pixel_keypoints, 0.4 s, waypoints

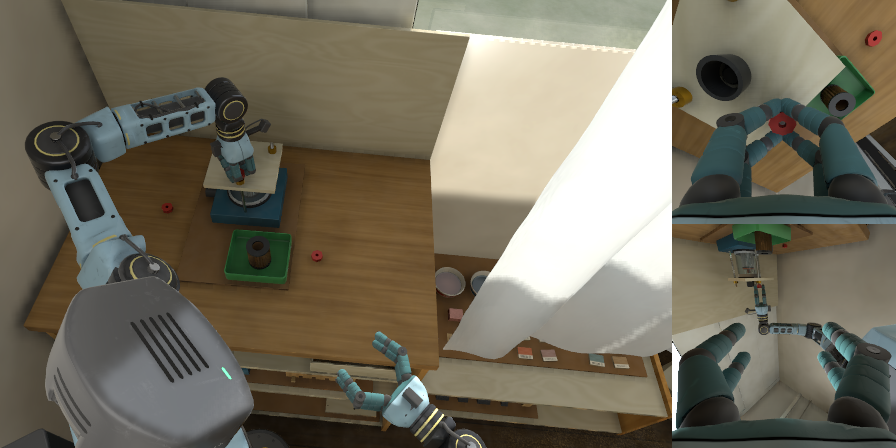R 47 246 845, -71 -60 37, -70 56 -44, 80, tips 19 -48 131, 19 48 131, -19 48 131, -19 -48 131. L -228 -118 1096, -5 56 83, 58 69 -43, 0, tips 19 2 130, 19 -7 131, -19 -7 129, -19 4 129. Base. Camera 1052, 5 -56 -82

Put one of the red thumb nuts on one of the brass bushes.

R576775500t500500500i500500500m500500500r500499500 L395370500400429499405421501t499494497i500513494m500507497r500492496 B500500500
